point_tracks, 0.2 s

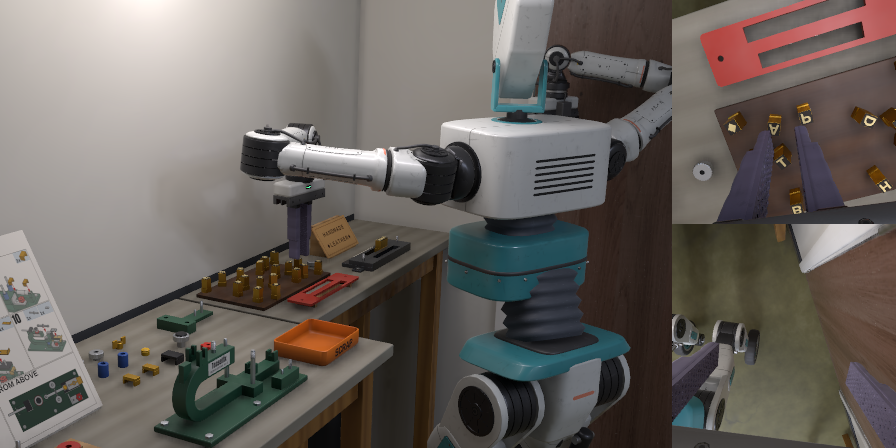R 519 -144 2252, -3 97 24, 82 -12 56, 128. L -83 62 2067, -2 97 26, -59 20 -79, 23. Base. Camera 632, 2 -97 -24
0: (551.2, 115.0, 2.223)
1: (525.9, 166.5, 2.211)
2: (567.7, 161.6, 2.294)
10: (298.7, 198.5, 2.037)
11: (292.2, 252.7, 2.051)
12: (304.0, 248.5, 2.084)
base: (0.000, 0.000, 0.000)

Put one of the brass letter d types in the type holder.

0: (551.2, 115.0, 2.223)
1: (525.9, 166.6, 2.211)
2: (567.8, 161.5, 2.294)
10: (283.6, 201.9, 2.000)
11: (274.8, 256.5, 2.017)
12: (291.0, 253.6, 2.042)
